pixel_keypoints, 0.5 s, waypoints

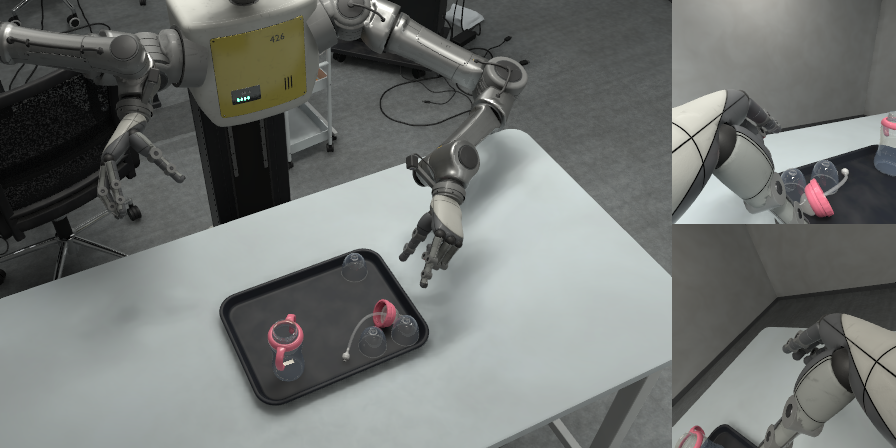R -329 -57 1327, 56 83 -2, -75 50 -42, 104, tips 9 -10 133, 25 112 135, 7 113 135, -11 113 131. L 146 82 1412, -53 83 18, -29 -37 88, 73, tips 9 10 133, 17 -111 135, 6 -47 81, -11 -43 72. Camera 1207, -1 -68 -73

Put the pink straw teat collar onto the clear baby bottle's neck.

R277367500 L611488503565549505586585503t500500500i500498500m500500500r500500501
